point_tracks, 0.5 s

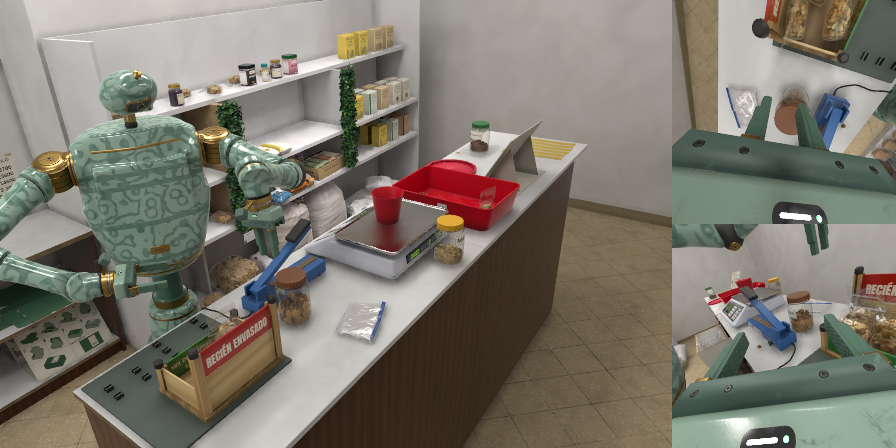R -475 139 1442, 96 -14 25, 29 40 -87, 100. L -174 71 1372, 16 93 32, -80 -7 60, 33. Base. Camera 942, -5 -90 -44
0: (115.4, 281.0, 1.411)
1: (161.9, 263.5, 1.494)
2: (161.9, 284.7, 1.389)
10: (259.0, 206.7, 1.334)
11: (261.3, 249.1, 1.388)
12: (275.9, 251.0, 1.356)
base: (0.000, 0.000, 0.000)

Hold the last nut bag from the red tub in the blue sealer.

0: (115.6, 280.9, 1.412)
1: (162.0, 263.4, 1.494)
2: (162.0, 284.7, 1.389)
10: (297.9, 197.6, 1.394)
11: (301.3, 240.6, 1.439)
12: (319.4, 239.0, 1.401)
